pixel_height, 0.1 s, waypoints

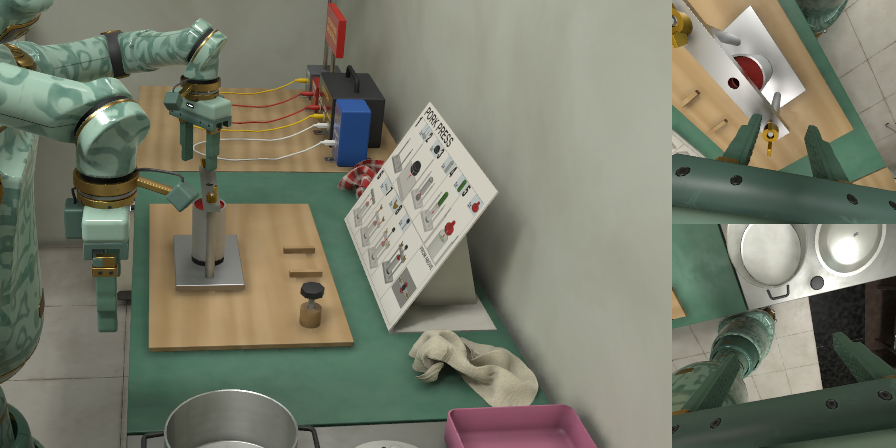R -212 577 939, 0 100 0, 17 0 -99, 110. L -192 681 1589, 0 100 0, -78 0 63, 52. Base. Camera 875, 4 45 89, 100 -8 0

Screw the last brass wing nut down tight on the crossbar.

R108292298 L191159193500502500500 B500500500
